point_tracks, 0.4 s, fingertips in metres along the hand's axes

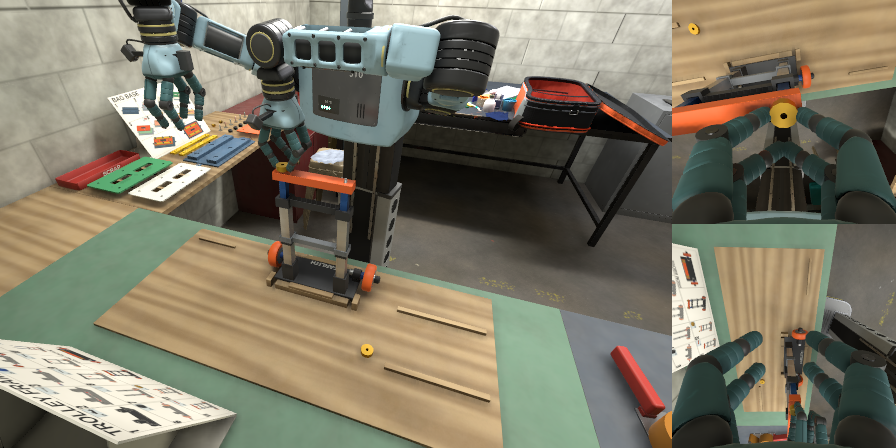R -314 -216 652, -2 80 59, 29 -56 77, 40, tips 18 -28 131, 19 28 131, -19 28 131, -19 -28 131. L -104 -137 685, 2 76 65, -88 -30 38, 20, tips 19 18 130, 19 -18 131, -19 -5 126, -19 5 126. Base. Camera 652, 3 -81 -58
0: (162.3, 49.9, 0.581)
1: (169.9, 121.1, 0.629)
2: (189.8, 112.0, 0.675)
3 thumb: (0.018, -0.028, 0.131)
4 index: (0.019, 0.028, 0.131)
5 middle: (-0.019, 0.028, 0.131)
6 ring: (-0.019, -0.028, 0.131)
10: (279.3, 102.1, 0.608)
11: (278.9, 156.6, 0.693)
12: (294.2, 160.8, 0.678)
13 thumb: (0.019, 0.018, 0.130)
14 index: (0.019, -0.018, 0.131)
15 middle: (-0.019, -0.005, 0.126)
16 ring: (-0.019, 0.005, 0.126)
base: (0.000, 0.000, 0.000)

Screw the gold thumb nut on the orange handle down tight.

0: (162.3, 49.9, 0.581)
1: (169.9, 121.1, 0.629)
2: (189.7, 111.9, 0.675)
3 thumb: (0.018, -0.028, 0.132)
5 middle: (-0.019, 0.029, 0.131)
10: (280.5, 102.2, 0.606)
11: (285.4, 157.5, 0.689)
12: (292.1, 161.5, 0.674)
13 thumb: (0.019, -0.014, 0.112)
14 index: (0.019, 0.029, 0.096)
15 middle: (-0.019, 0.025, 0.102)
16 ring: (-0.019, -0.025, 0.101)
